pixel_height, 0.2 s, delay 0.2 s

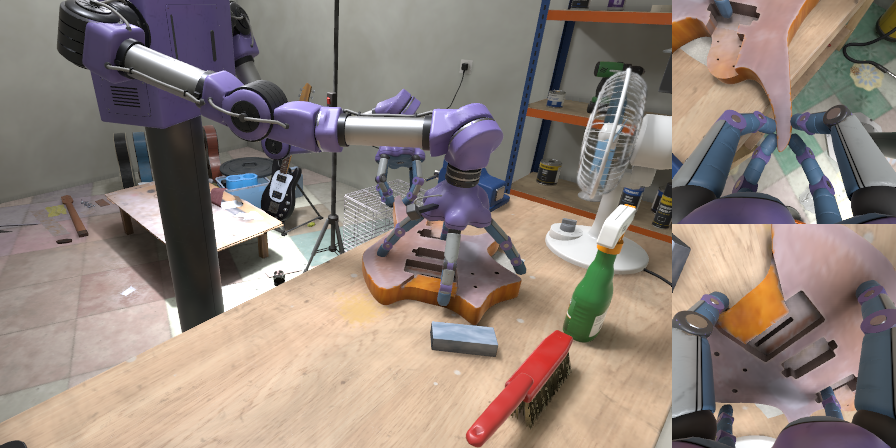R 226 464 752, -3 100 5, 22 -4 97, 195, tips 0 -108 179, 126 1 172, -1 107 180, -142 2 160. L 173 475 1076, -6 81 -59, -77 -41 -49, 26, tips 0 25 176, 22 -6 174, 3 -20 174, -20 1 174. Camera 504, 1 45 89, 100 -2 0

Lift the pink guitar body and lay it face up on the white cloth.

R444265033500499497500t500498500i521499485m501502500r497499498 L397201030500500500485t500484490i490520494m485518487r518484487
